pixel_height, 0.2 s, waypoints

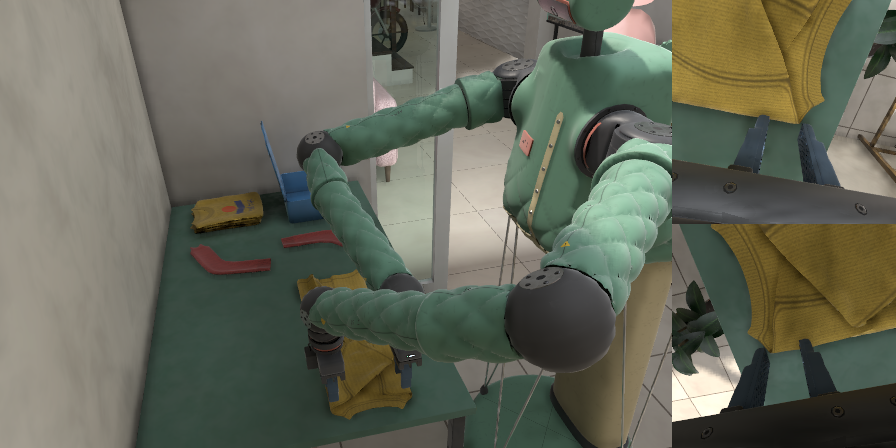R 81 869 845, 1 100 0, -19 0 98, 33. L -69 870 818, 0 100 0, 19 0 -98, 31. Base. Camera 923, -3 50 86, 100 7 0

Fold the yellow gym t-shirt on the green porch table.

R402375049500501500500 L331389048 B500500500
